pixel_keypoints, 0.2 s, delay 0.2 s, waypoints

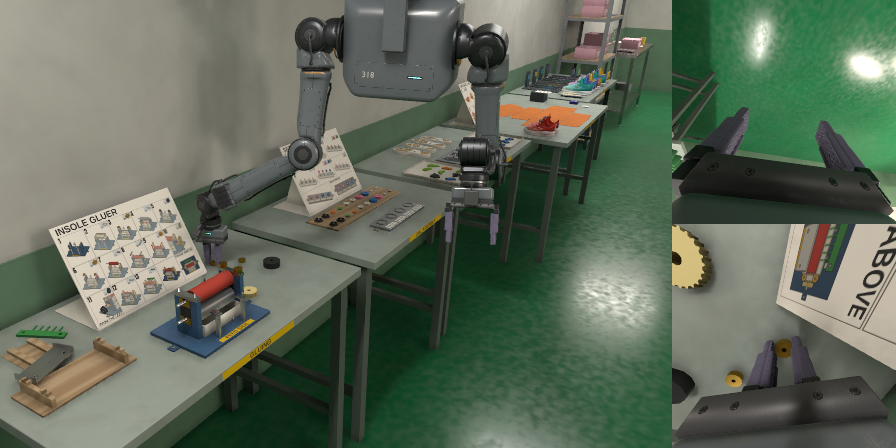R -408 121 2010, -2 92 38, -99 -8 13, 23. L 324 35 1453, -4 100 3, 95 5 -31, 94. Base. Camera 908, 2 -92 -38

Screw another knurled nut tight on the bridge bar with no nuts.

R375497497381548498373546497 L635446499657522500609518500 B500500500
